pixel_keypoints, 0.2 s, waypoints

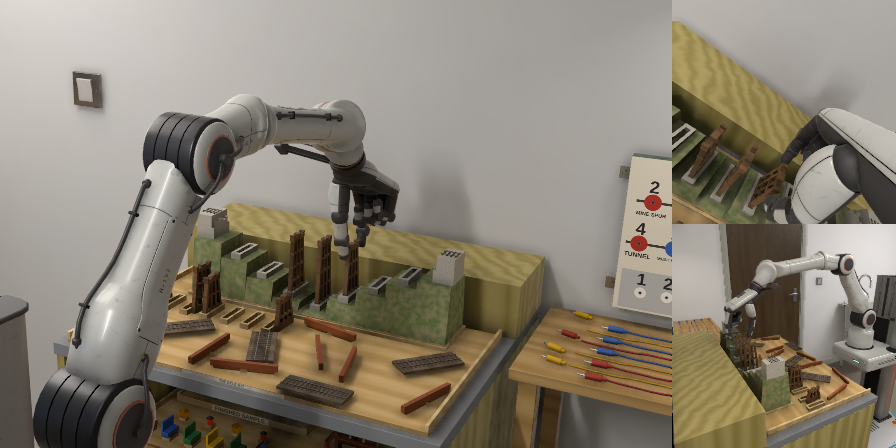R 32 37 1787, -3 95 32, 45 -27 85, 34, tips 21 29 176, 21 105 178, 9 63 97, -14 57 86, -32 58 77. Base. Camera 1597, 3 -95 -30

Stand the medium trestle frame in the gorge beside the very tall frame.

R513406492505502494516492492t500500500i500500500m500498507r500500505l502498506 B500500500
